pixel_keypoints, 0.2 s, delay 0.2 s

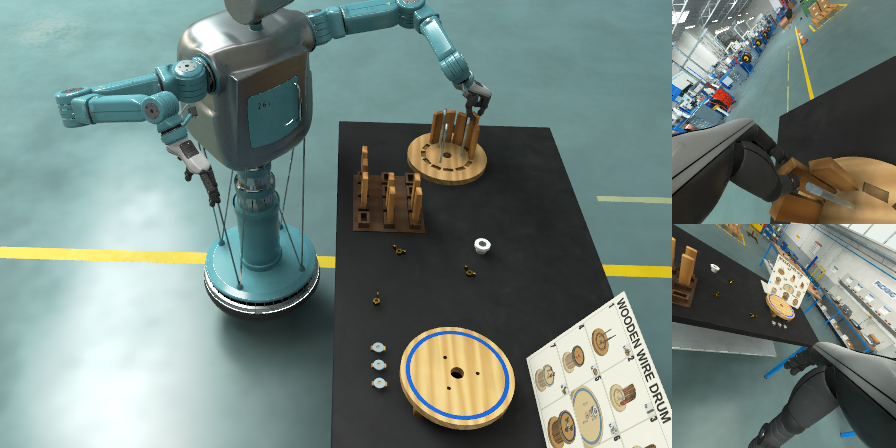R -337 -89 1600, -2 72 69, 69 51 -51, 96, tips 15 -12 123, 21 106 124, 4 106 125. L 444 -346 2038, -2 72 70, -90 29 -33, 3, tips 15 -33 124, 16 -58 125, 7 -45 62. Base. Camera 2157, 2 -72 -69

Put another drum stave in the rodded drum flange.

R360389500 L641291501634341502637338500t501487496i502514495m500500500 B500500500
